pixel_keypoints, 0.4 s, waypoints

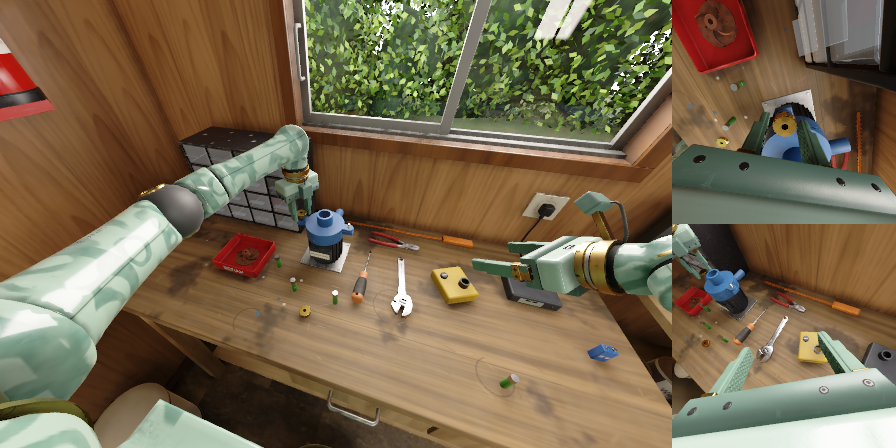R 307 60 424, -32 4 95, 91 -28 32, 90. L -104 -32 670, 0 76 66, 72 -46 53, 39. Base. Head 17 41. Camera 576, 0 -75 -66

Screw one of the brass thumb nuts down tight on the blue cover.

R747559501 L460429501465473510465491491 B500500500
